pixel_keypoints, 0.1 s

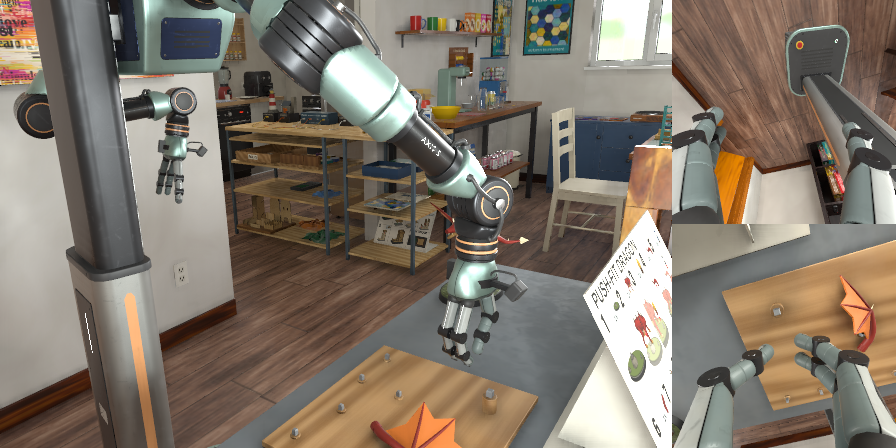R 204 190 824, 1 97 25, -76 17 -63, 22, tips 0 -20 146, 12 19 147, -12 19 147. L -426 -79 1397, -14 98 14, 52 19 -83, 126, tips 0 75 145, 12 -74 147, -12 -74 147. Base. Camera 1323, -3 -96 -29

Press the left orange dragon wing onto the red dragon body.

R634571502638676500623688503t500500500i500500500m500500500 L340383502343459502328447502i500500500m500500500 B510521449
